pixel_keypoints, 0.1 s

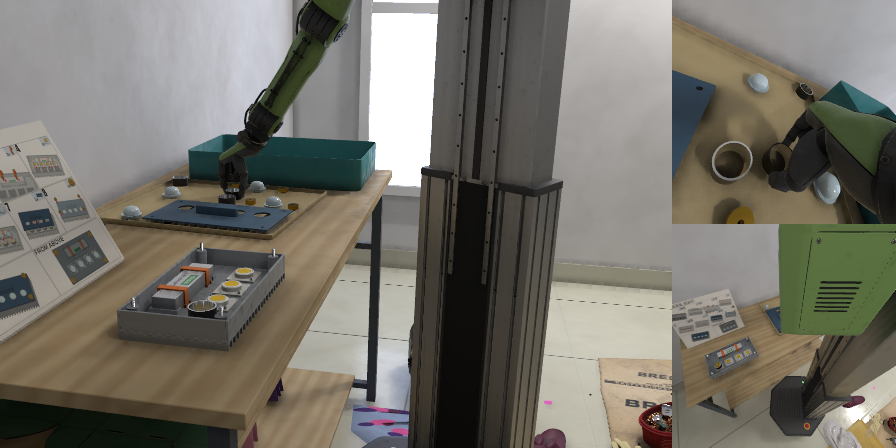R -264 -87 1811, -2 96 28, -78 -19 59, 25, tips 15 19 125, 15 74 126, 6 44 74, -10 40 66. Base. Camera 461, 2 -96 -28

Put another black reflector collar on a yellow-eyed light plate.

R396379500401449503393447497t500508498i501492498m500500497r500500497 B500500500
